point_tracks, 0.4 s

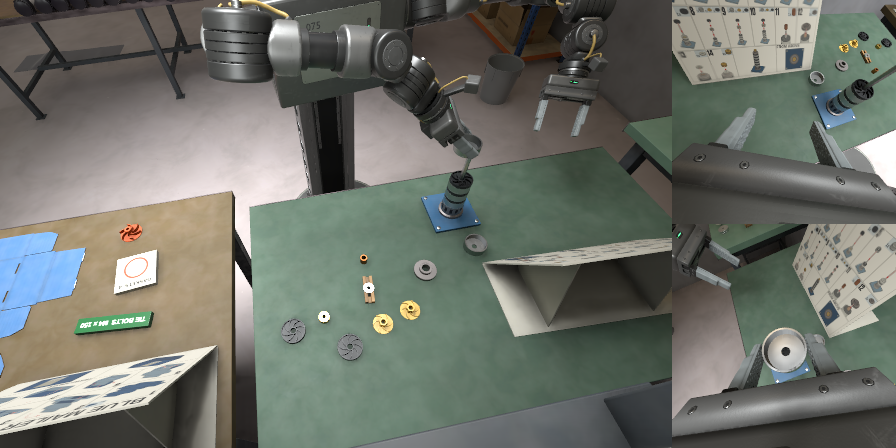R 288 -177 731, 74 40 54, -1 81 -59, 57. L 555 -239 845, -18 96 19, -95 -22 22, 76. Base. Camera 790, -5 -58 -81
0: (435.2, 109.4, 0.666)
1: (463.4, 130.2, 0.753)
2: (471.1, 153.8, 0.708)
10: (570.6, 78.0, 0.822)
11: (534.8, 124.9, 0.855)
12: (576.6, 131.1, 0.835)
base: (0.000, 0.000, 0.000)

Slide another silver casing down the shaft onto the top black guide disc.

0: (444.2, 108.7, 0.689)
1: (469.2, 128.4, 0.777)
2: (478.4, 148.0, 0.738)
10: (570.6, 78.1, 0.822)
11: (534.8, 124.9, 0.855)
12: (576.5, 131.2, 0.834)
